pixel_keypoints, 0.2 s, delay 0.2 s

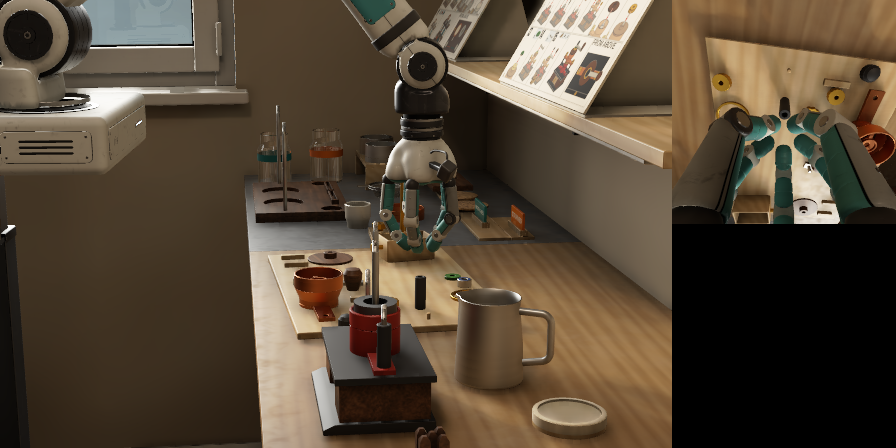R 122 23 1576, 1 97 23, -79 -13 60, 22, tips 0 -19 146, 18 -6 146, 11 16 147, -11 15 146, -18 -6 146. Base. Camera 488, -1 -97 -22

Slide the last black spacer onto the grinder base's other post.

R583448506595573506571566505t500500500i500500500m500499500r500500500l500500500 B500500500
